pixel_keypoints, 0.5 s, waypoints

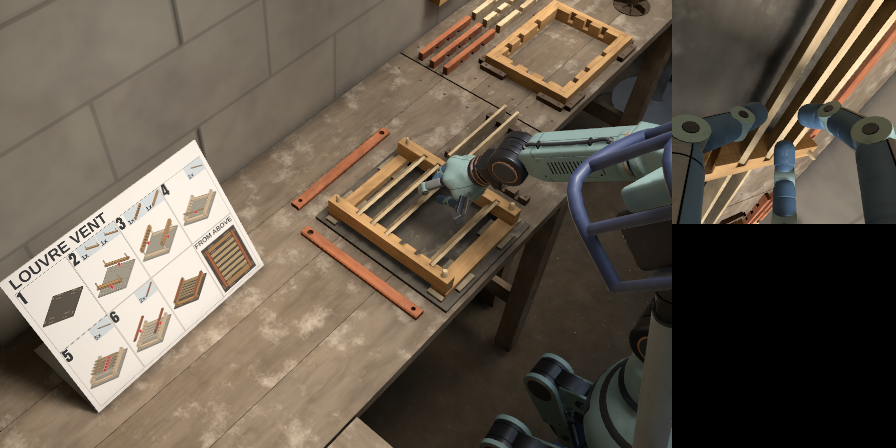R 203 -71 1556, -44 18 88, -58 -80 -13, 28, tips 0 -23 147, 18 11 147, -19 12 146. Base. Camera 1260, 0 -62 -78

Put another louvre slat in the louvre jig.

R668331552651380549634353555t500501499i501500500m499500500 B500500500
